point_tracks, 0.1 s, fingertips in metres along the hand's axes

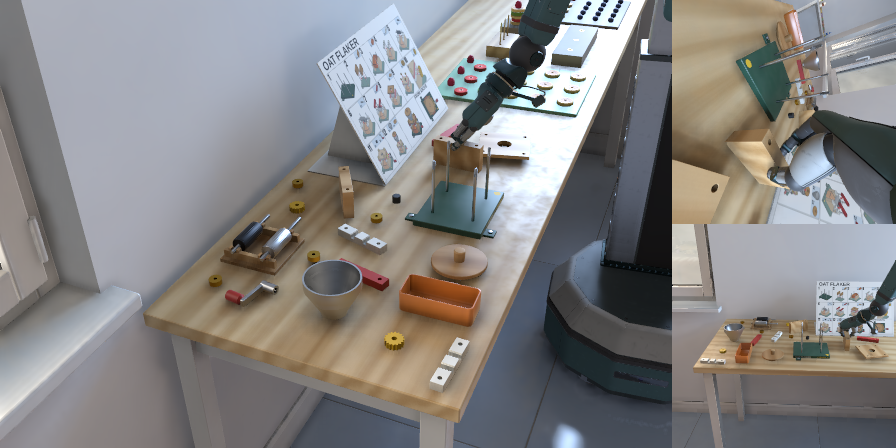R 272 -180 1700, -38 57 73, -58 47 -66, 8, tips 15 30 124, 16 61 126, 6 44 67. Base. Camera 849, -5 -84 -54
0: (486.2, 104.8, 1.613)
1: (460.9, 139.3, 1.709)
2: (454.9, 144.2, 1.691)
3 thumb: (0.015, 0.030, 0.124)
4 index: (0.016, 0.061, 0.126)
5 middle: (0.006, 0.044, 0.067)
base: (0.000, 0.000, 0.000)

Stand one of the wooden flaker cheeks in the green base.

0: (487.2, 99.5, 1.605)
1: (461.0, 135.3, 1.699)
2: (456.6, 138.8, 1.685)
3 thumb: (0.017, 0.045, 0.120)
4 index: (0.018, 0.045, 0.120)
5 middle: (0.006, 0.044, 0.065)
base: (0.000, 0.000, -0.001)
